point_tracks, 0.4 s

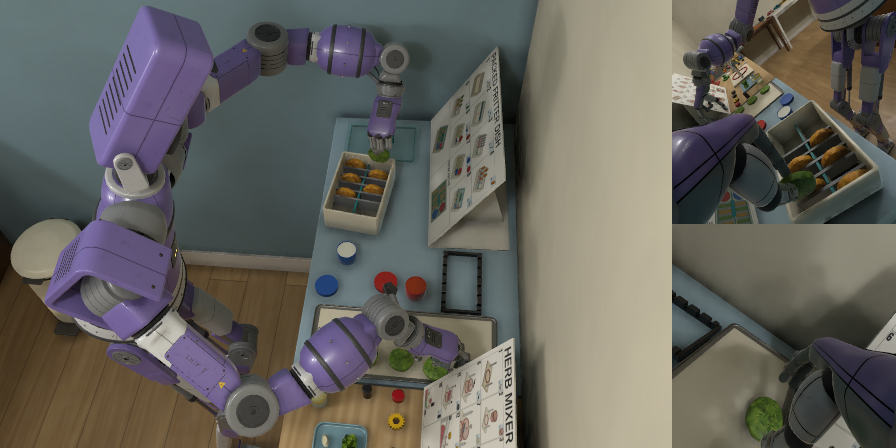R 210 279 1430, 7 58 81, 99 6 -13, 62, tips 15 8 125, 24 85 125, 6 86 126, -10 40 66. L 105 -189 1687, 8 57 82, 27 -80 53, 1, tips 15 -35 124, 16 -59 125, 7 -44 70, -10 -41 62. Base. Camera 1395, -8 -58 -81
0: (439.3, 331.2, 1.332)
1: (416.5, 355.6, 1.435)
2: (456.5, 358.9, 1.425)
3: (0.015, 0.008, 0.125)
4: (0.024, 0.085, 0.125)
5: (0.006, 0.086, 0.126)
6: (-0.010, 0.040, 0.066)
10: (376.8, 111.3, 1.589)
11: (379.1, 142.5, 1.693)
12: (377.0, 149.0, 1.681)
13: (0.015, -0.035, 0.124)
14: (0.016, -0.059, 0.125)
15: (0.007, -0.044, 0.070)
16: (-0.010, -0.041, 0.062)
base: (0.000, 0.000, 0.000)

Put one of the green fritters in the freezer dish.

0: (439.2, 331.4, 1.336)
1: (416.6, 357.2, 1.437)
2: (456.5, 358.1, 1.429)
6: (-0.010, 0.041, 0.065)
10: (377.7, 113.0, 1.598)
11: (379.7, 144.9, 1.700)
12: (377.7, 150.9, 1.689)
13: (0.016, -0.039, 0.123)
14: (0.016, -0.057, 0.125)
15: (0.007, -0.043, 0.070)
16: (-0.010, -0.041, 0.061)
